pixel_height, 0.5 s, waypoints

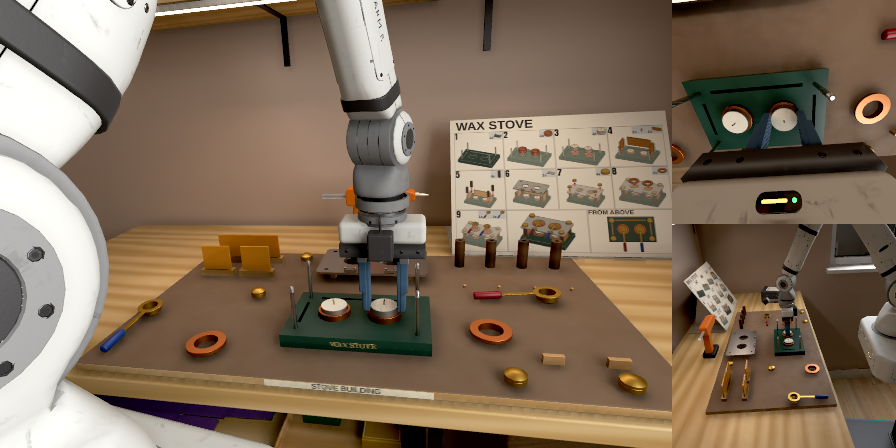R 51 275 505, 0 100 0, 98 0 -19, 37. Base. Camera 329, -2 30 95, 100 6 0

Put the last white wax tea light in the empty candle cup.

R383302051500500500515 B500500500
